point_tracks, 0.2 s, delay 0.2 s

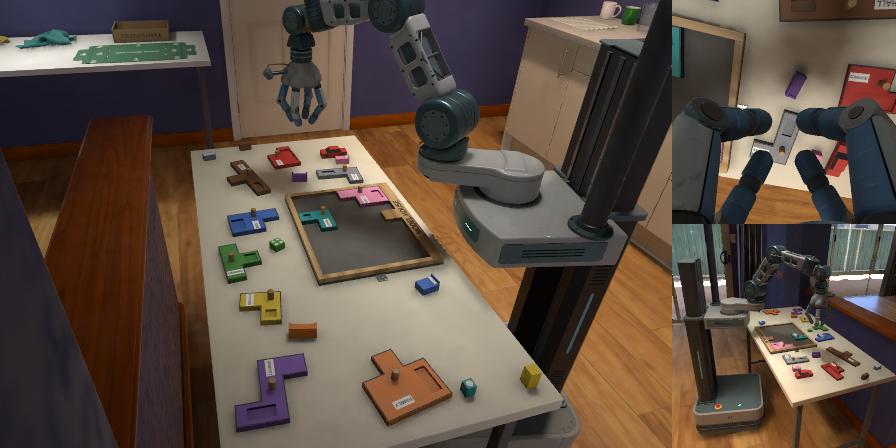R -97 -304 1368, -3 83 56, 27 -53 80, 36, tips 0 -28 157, 28 0 157, 0 28 157, -28 0 157. Base. Camera 729, 3 -83 -56
0: (300.3, 73.9, 1.301)
1: (297.6, 119.7, 1.345)
2: (304.1, 112.7, 1.391)
3: (0.000, -0.028, 0.157)
4: (0.028, 0.000, 0.157)
5: (0.000, 0.028, 0.157)
6: (-0.028, 0.000, 0.157)
base: (0.000, 0.000, 0.000)

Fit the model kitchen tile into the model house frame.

0: (300.0, 73.9, 1.299)
1: (297.2, 119.7, 1.344)
2: (303.7, 112.7, 1.389)
5: (0.000, 0.029, 0.157)
base: (0.007, 0.001, 0.170)
